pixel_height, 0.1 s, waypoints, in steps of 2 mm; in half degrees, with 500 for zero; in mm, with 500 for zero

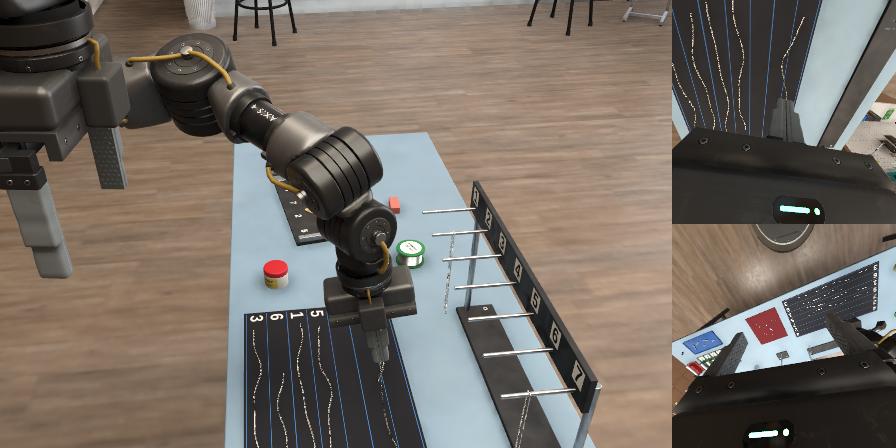R -192 263 419, 0 100 0, 5 0 100, 110. L 52 630 646, 16 99 0, 99 -16 5, 0. Camera 1602, -1 55 84, 100 1 0

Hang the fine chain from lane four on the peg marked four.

R084213669 L379326508500505487500
